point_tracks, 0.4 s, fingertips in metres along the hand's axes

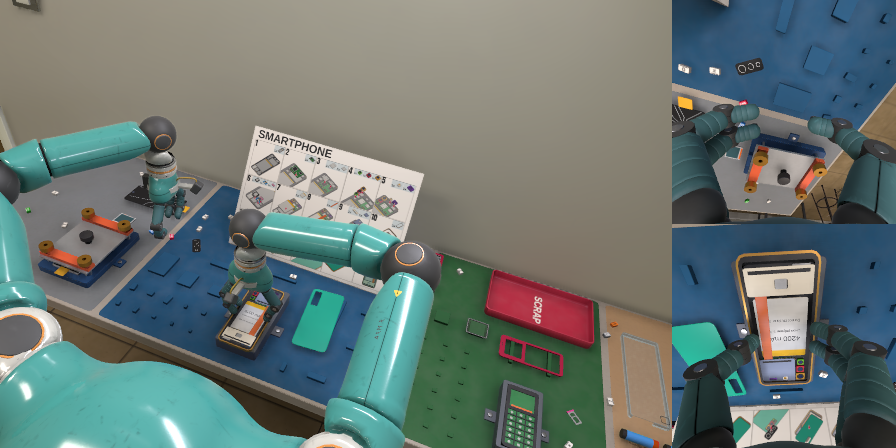R -177 180 1043, -10 73 67, -93 -30 19, 55, tips 0 -36 145, 12 36 147, -12 36 146. L -380 5 1132, -11 78 62, -8 61 -79, 47, tips 0 33 130, 12 -32 131, -12 -32 131. Base. Camera 881, 9 -76 -65
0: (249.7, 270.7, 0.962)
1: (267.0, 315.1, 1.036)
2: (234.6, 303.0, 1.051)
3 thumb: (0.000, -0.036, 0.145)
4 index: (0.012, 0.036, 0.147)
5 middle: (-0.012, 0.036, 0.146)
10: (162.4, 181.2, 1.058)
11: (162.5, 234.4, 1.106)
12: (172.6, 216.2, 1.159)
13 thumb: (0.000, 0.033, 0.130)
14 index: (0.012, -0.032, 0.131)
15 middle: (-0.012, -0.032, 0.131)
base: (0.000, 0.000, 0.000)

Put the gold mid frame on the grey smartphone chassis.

0: (250.8, 268.2, 0.966)
1: (264.6, 312.3, 1.039)
2: (238.8, 302.6, 1.051)
3 thumb: (0.000, -0.027, 0.144)
4 index: (0.012, 0.029, 0.146)
5 middle: (-0.012, 0.029, 0.146)
10: (162.3, 181.3, 1.058)
11: (162.4, 234.5, 1.106)
12: (172.6, 216.1, 1.159)
